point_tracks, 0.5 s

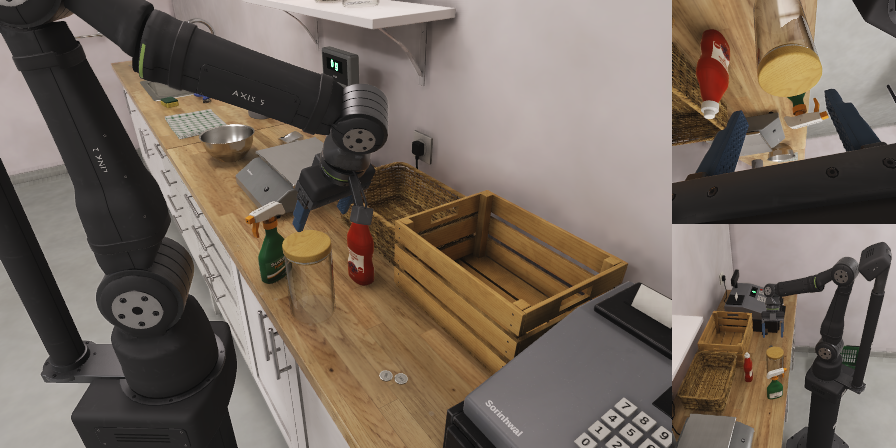R -24 -16 792, -25 54 81, -81 34 -48, 80. Camera 630, -5 -86 -51
0: (339.1, 168.6, 0.695)
1: (344.5, 204.0, 0.816)
2: (295.4, 223.4, 0.768)

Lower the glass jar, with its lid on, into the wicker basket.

0: (335.3, 196.1, 0.698)
1: (351.7, 225.5, 0.824)
2: (285.3, 249.6, 0.768)
